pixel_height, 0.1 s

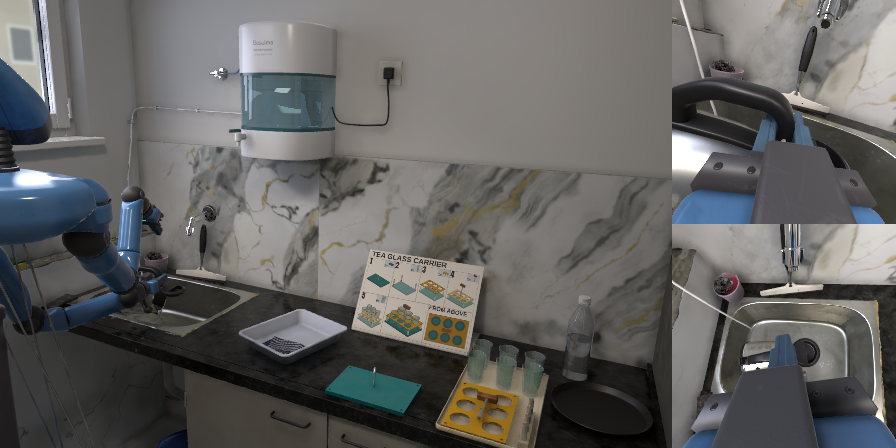R -691 522 1994, 15 74 65, 98 0 -22, 0. L -700 724 2014, 22 -1 98, 97 -4 -22, 23. Base. Camera 810, 0 23 97, 100 -2 0

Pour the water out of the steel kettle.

R157230289500500500501 L161276088501500504477 B500500500
